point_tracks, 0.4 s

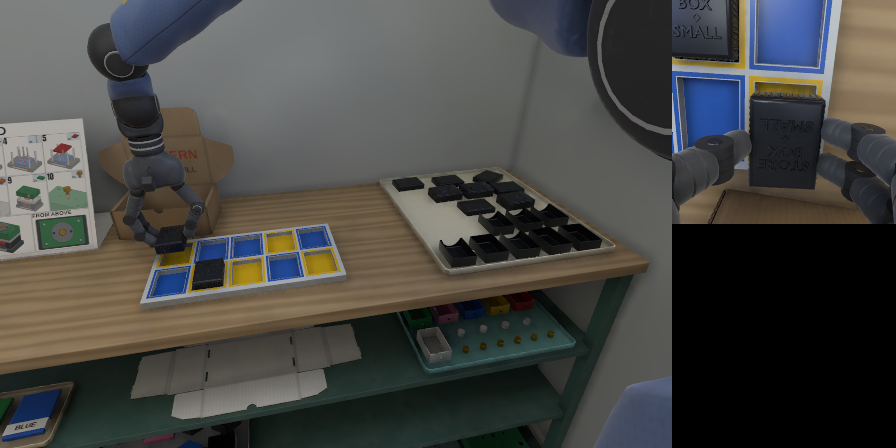R -350 16 852, 3 87 49, -98 12 -15, 51, tips 0 -36 176, 15 37 178, -15 37 178. Base. Camera 498, -2 -87 -49
0: (155.3, 178.3, 0.793)
1: (187.0, 228.6, 0.858)
2: (152.1, 232.8, 0.847)
3: (0.000, -0.036, 0.176)
4: (0.015, 0.037, 0.178)
5: (-0.015, 0.037, 0.178)
base: (0.000, 0.000, 0.000)

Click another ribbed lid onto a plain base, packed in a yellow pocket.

0: (157.5, 183.3, 0.797)
1: (185.0, 233.4, 0.861)
2: (157.7, 236.7, 0.852)
3: (0.000, -0.011, 0.168)
4: (0.015, 0.017, 0.172)
5: (-0.015, 0.016, 0.173)
